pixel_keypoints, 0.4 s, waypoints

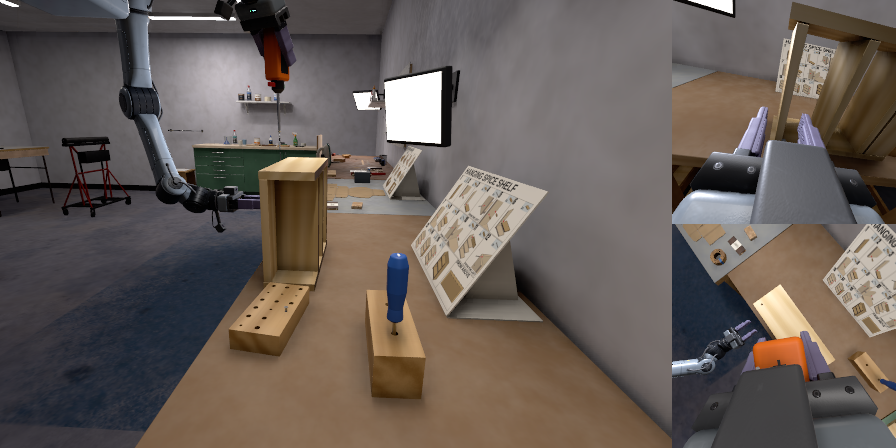R -126 -371 741, 26 66 71, 87 15 -46, 46. L -234 -68 1029, 100 4 -5, -6 28 -96, 45. Base. Camera 1227, 2 -96 -28

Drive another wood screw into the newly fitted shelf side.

R442207711448278684465276701 L388464500422470500428463500 B500500500
